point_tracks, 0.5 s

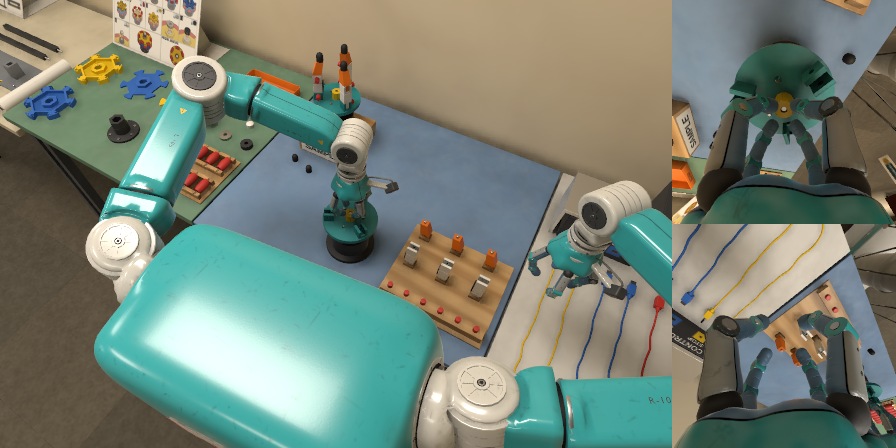R 406 99 796, 2 57 82, -90 -34 26, 46, tips 0 -30 123, 29 0 123, 0 29 123, -29 0 123. L 33 -35 984, 1 55 83, 48 73 -49, 23, tips 0 18 122, 18 0 122, 0 -18 122, -18 0 122. Base. Camera 932, -2 -57 -82
0: (582.7, 241.8, 0.697)
1: (571.6, 282.8, 0.787)
2: (535.0, 269.4, 0.804)
3: (0.000, -0.030, 0.123)
4: (0.029, 0.000, 0.123)
5: (0.000, 0.029, 0.123)
6: (-0.029, 0.000, 0.123)
10: (350.3, 173.8, 0.884)
11: (354.1, 214.3, 0.973)
12: (344.8, 201.0, 0.995)
13: (0.000, 0.018, 0.122)
14: (0.018, 0.000, 0.122)
15: (0.000, -0.018, 0.122)
16: (-0.018, 0.000, 0.122)
base: (0.000, 0.000, 0.000)

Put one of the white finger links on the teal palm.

0: (516.2, 242.0, 0.796)
1: (512.6, 279.4, 0.885)
2: (481.8, 265.1, 0.905)
4: (0.030, 0.000, 0.123)
5: (0.000, 0.030, 0.123)
6: (-0.030, 0.000, 0.123)
10: (305.3, 147.4, 0.859)
11: (314.9, 193.8, 0.944)
12: (303.7, 176.9, 0.972)
13: (0.000, 0.025, 0.123)
14: (0.024, 0.000, 0.123)
15: (0.000, -0.025, 0.123)
16: (-0.025, 0.000, 0.123)
base: (0.000, 0.000, -0.001)
